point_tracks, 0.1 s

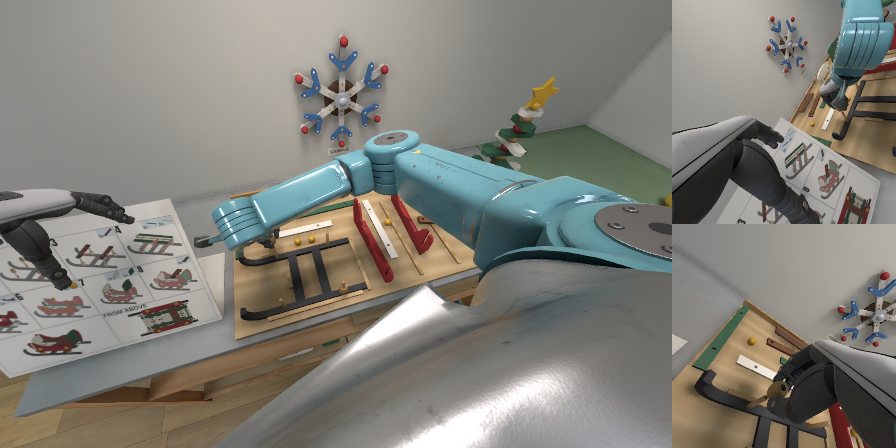R -165 38 574, 0 61 79, 2 -79 61, 17, tips 16 30 124, 24 63 125, 6 61 124. L -374 35 349, 1 61 79, -18 78 -60, 96, tips 15 12 123, 21 -106 124, 4 -106 125. Base. Head -35 52. Camera 591, 0 -62 -79
0: (257.9, 206.2, 0.480)
1: (269.4, 243.8, 0.563)
2: (272.1, 231.9, 0.586)
3: (0.016, 0.030, 0.124)
4: (0.024, 0.063, 0.125)
5: (0.006, 0.061, 0.124)
10: (4.3, 189.1, 0.254)
11: (60.3, 280.4, 0.314)
12: (122.6, 217.3, 0.383)
13: (0.015, 0.012, 0.123)
14: (0.021, -0.106, 0.124)
15: (0.004, -0.106, 0.125)
base: (0.000, 0.000, 0.000)
head: (-0.607, 0.907)

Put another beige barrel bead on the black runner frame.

0: (256.6, 208.2, 0.480)
1: (268.7, 243.0, 0.568)
2: (270.6, 235.8, 0.581)
3: (0.016, 0.037, 0.122)
4: (0.023, 0.058, 0.124)
5: (0.006, 0.059, 0.124)
10: (4.3, 188.7, 0.253)
11: (60.4, 280.1, 0.313)
12: (122.8, 217.0, 0.383)
